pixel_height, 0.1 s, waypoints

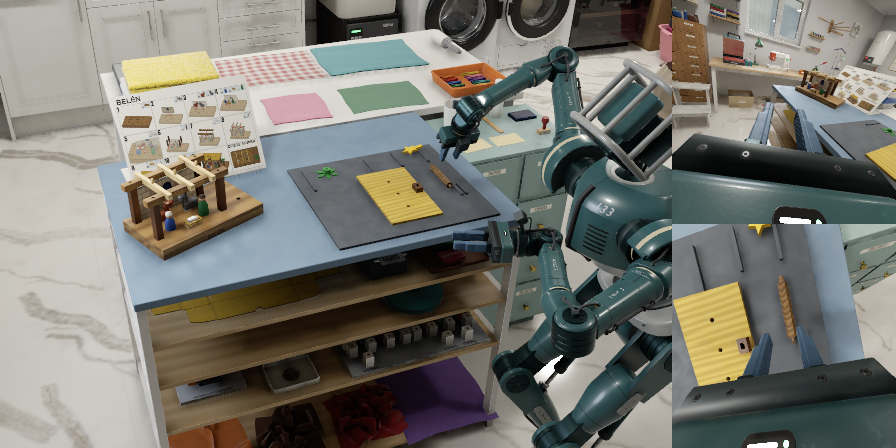R 340 1107 2042, -15 90 40, 94 0 34, 35. L 289 1039 1501, -100 0 5, 5 1 100, 30. Base. Camera 1225, 0 55 83, 100 0 0

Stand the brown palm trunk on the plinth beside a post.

R449167073500501500500 L457239186 B499500500
